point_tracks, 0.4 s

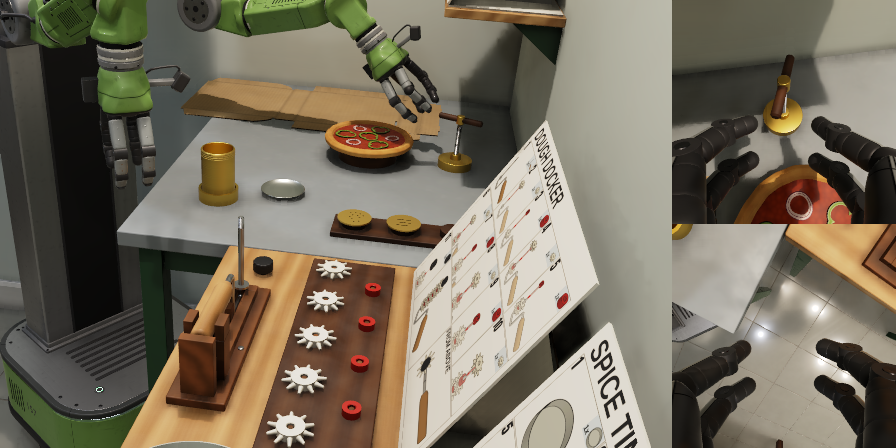R -296 -81 1095, -6 88 47, 40 45 -80, 55, tips 19 -36 147, 18 36 147, -18 36 147, -18 -35 146. L 172 -233 1520, 62 77 14, -33 42 -84, 45, tips 18 31 147, 18 -31 146, -18 -30 146, -18 31 146. Base. Camera 605, 6 -88 -46
0: (122.0, 85.3, 1.039)
1: (123.2, 156.4, 1.125)
2: (133.1, 177.0, 1.065)
3: (0.019, -0.036, 0.147)
4: (0.018, 0.036, 0.147)
5: (-0.018, 0.036, 0.147)
6: (-0.018, -0.035, 0.146)
10: (384.6, 57.0, 1.503)
11: (417.7, 110.3, 1.492)
12: (425.4, 100.7, 1.548)
13: (0.018, 0.031, 0.147)
14: (0.018, -0.031, 0.146)
15: (-0.018, -0.030, 0.146)
16: (-0.018, 0.031, 0.146)
base: (0.000, 0.000, 0.000)

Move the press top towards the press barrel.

0: (122.0, 85.0, 1.039)
1: (123.2, 156.2, 1.125)
2: (133.1, 176.7, 1.065)
4: (0.018, 0.035, 0.146)
5: (-0.018, 0.035, 0.146)
10: (396.9, 64.5, 1.503)
11: (430.2, 117.8, 1.493)
12: (437.4, 108.0, 1.547)
13: (0.018, 0.030, 0.146)
15: (-0.018, -0.031, 0.146)
16: (-0.018, 0.030, 0.146)
